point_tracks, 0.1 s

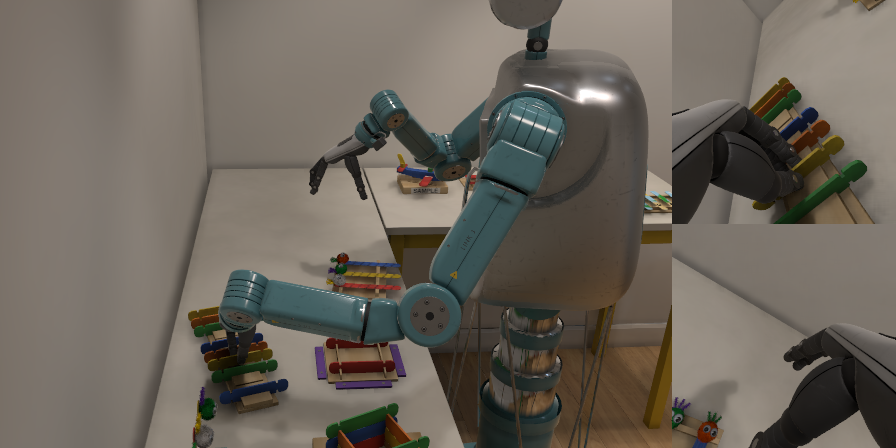R 6 -73 1565, -2 92 40, -96 -13 25, 96, tips 15 -12 123, 21 106 124, 4 106 125. L -173 235 1237, -5 88 47, 37 46 -81, 0, tips 15 -38 125, 24 -53 126, 6 -53 125. Base. Camera 1508, 2 -92 -40
0: (338.7, 140.0, 1.517)
1: (362.2, 193.8, 1.550)
2: (313.4, 187.8, 1.580)
3: (0.015, -0.012, 0.123)
4: (0.021, 0.106, 0.124)
5: (0.004, 0.106, 0.125)
10: (237.8, 298.0, 1.181)
11: (240.4, 356.5, 1.229)
12: (237.6, 349.7, 1.246)
13: (0.015, -0.038, 0.125)
14: (0.024, -0.053, 0.126)
15: (0.006, -0.053, 0.125)
base: (0.000, 0.000, 0.000)

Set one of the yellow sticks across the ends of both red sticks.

0: (338.7, 140.0, 1.517)
1: (362.1, 193.8, 1.550)
2: (313.4, 187.7, 1.580)
10: (242.1, 285.9, 1.173)
11: (244.6, 345.4, 1.221)
12: (242.2, 338.4, 1.238)
13: (0.016, -0.050, 0.121)
14: (0.023, -0.048, 0.124)
15: (0.006, -0.050, 0.123)
